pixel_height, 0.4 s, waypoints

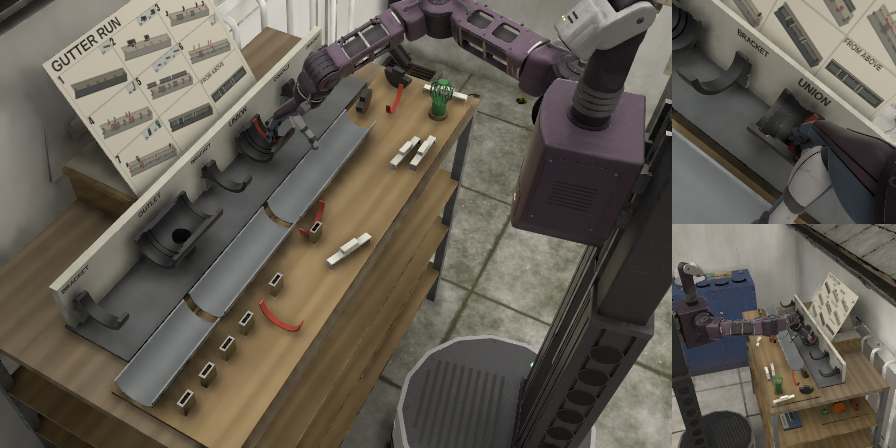R -76 1042 1137, 14 97 -21, -87 22 45, 81, tips 13 -17 99, 18 96 100, 4 98 101, -10 97 98, -24 95 81. Base. Camera 1116, 1 75 66, 100 -2 0

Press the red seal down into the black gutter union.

R293148058499501495499t500499500i500500500m498498503r500500500l500500500 B500500500
